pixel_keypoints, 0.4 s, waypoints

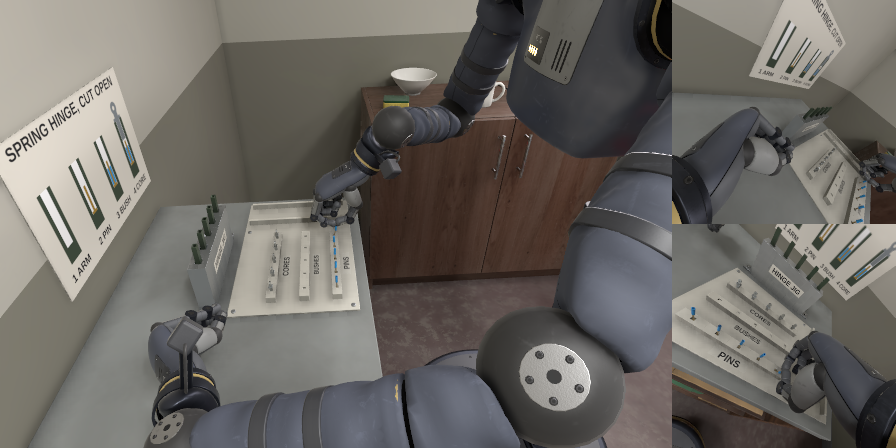R -1 7 811, 2 82 58, -100 4 -2, 0, tips 17 41 103, 19 53 105, 7 44 73, -10 40 64, -21 39 58. L -169 127 577, 32 -24 91, 94 17 -29, 0, tips 14 -39 123, 22 -48 125, 4 -49 125, -12 -51 122, -28 -53 110. Base. Camera 499, -3 -81 -58

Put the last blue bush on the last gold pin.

R496423500t501498503i499501503m500500501r500500500l501500501 L315705501t501497500i501498500m500500499r500500500l500500500 B500500500
